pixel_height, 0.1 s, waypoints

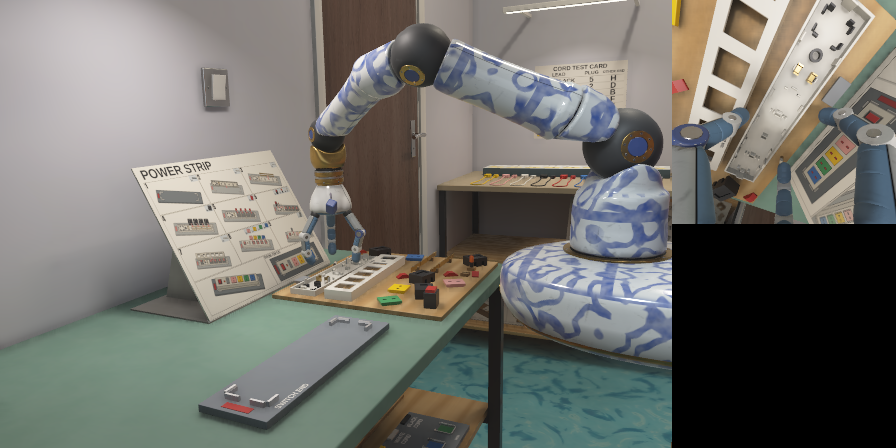R -18 294 1216, 1 100 0, -88 1 47, 88, tips 0 -52 147, 45 26 146, -44 26 146. Base. Camera 348, -1 19 98, 100 4 0

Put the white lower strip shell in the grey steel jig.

R331255050500500500501t500499500i500500500m499500500 B500500500
